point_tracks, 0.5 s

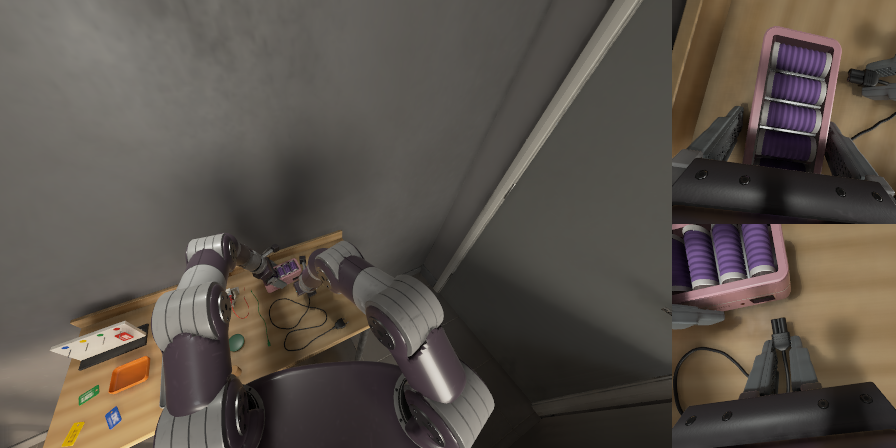R -127 262 919, -21 39 90, 87 -35 36, 19. L -245 219 952, 36 49 79, 51 61 -61, 94. Base. Camera 1721, 0 -70 -72
0: (307.1, 282.3, 0.811)
1: (299.8, 288.9, 0.912)
2: (308.5, 284.6, 0.926)
10: (259.6, 264.9, 0.856)
11: (282.2, 285.1, 0.917)
12: (272.8, 264.9, 0.986)
base: (0.000, 0.000, 0.000)

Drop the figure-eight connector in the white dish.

0: (333.4, 282.0, 0.782)
1: (324.7, 289.0, 0.884)
2: (330.9, 285.9, 0.894)
10: (254.9, 262.2, 0.832)
11: (278.4, 283.1, 0.893)
12: (269.0, 262.5, 0.962)
base: (0.000, 0.000, -0.001)
